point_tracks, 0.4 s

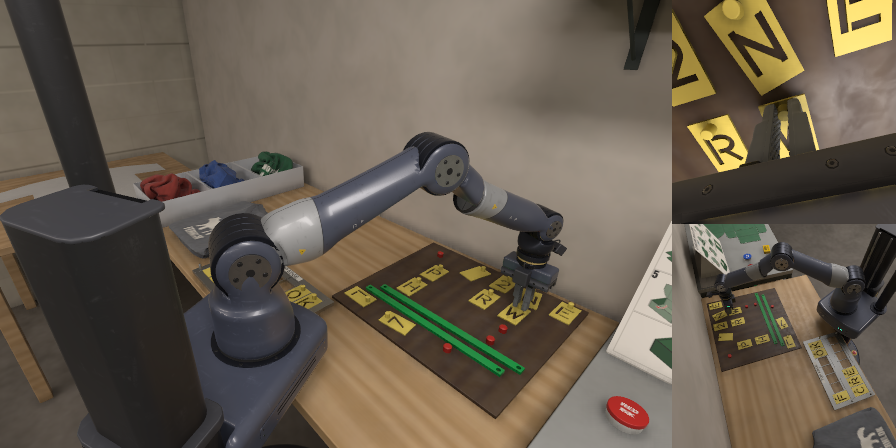R 460 197 927, 3 90 44, 64 32 -70, 11. Base. Camera 625, -1 -89 -45
0: (530.0, 261.2, 0.874)
1: (514.2, 299.4, 0.938)
2: (526.5, 305.3, 0.916)
base: (0.000, 0.000, 0.000)

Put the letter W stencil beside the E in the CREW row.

0: (512.2, 243.8, 0.861)
1: (498.2, 284.0, 0.924)
2: (508.7, 288.9, 0.905)
